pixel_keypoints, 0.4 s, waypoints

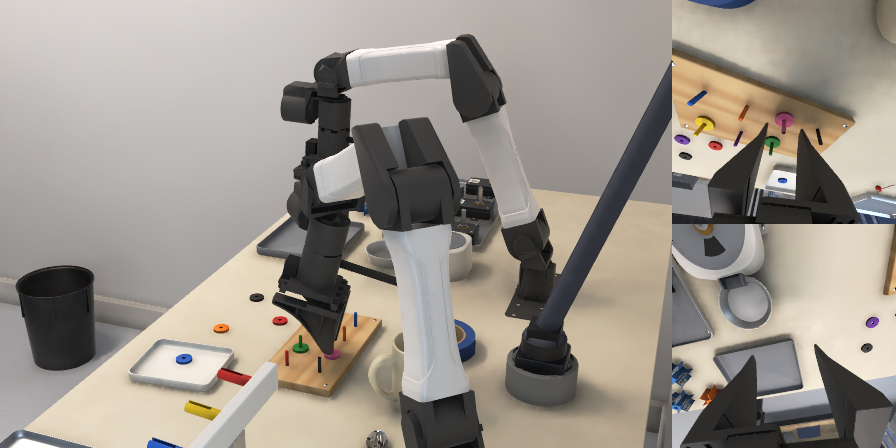R 32 -32 1666, -4 93 37, -38 33 -86, 75. L -7 174 1369, -22 88 41, -20 37 -91, 40. Camera 712, -1 -93 -37

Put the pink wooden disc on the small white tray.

L513580504491699503499669503
